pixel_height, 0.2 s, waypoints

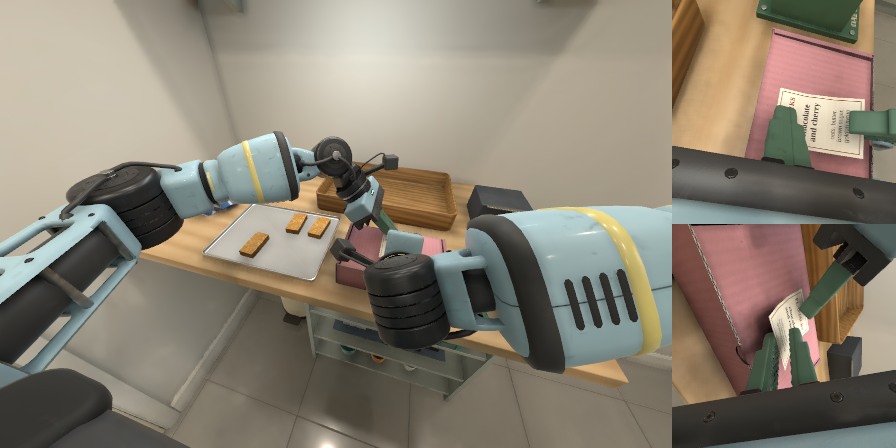R 112 316 288, 22 58 78, 16 -81 56, 12. L 124 323 363, 66 73 -19, -27 0 -96, 0. Base. Head 17 39. Camera 402, 0 63 77, 100 0 0

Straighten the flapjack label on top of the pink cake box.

R394256086499499500500 L392234075500500501501 B500500500
